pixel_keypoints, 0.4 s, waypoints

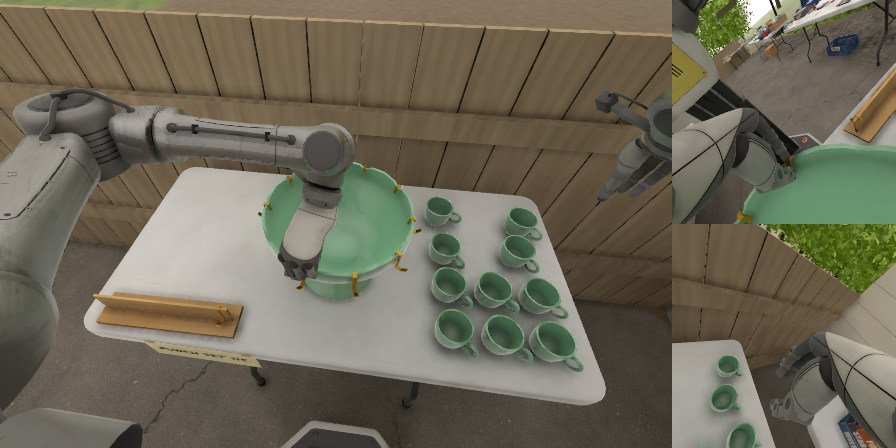R 493 -65 544, -1 62 78, 84 -41 34, 34, tips 14 25 134, 25 76 136, 6 76 136, -11 77 131. L -62 86 575, 0 63 78, 39 -72 58, 4, tips 16 -35 134, 18 -63 135, 7 -49 67, -11 -47 60. Base. Head 7 50. Camera 727, 0 -64 -77

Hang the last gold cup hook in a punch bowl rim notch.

R832358500t500499500i500500500m500500500r500501500 L450487441464541457454565442t499508500i499490500m500502508r500503507 B500500500
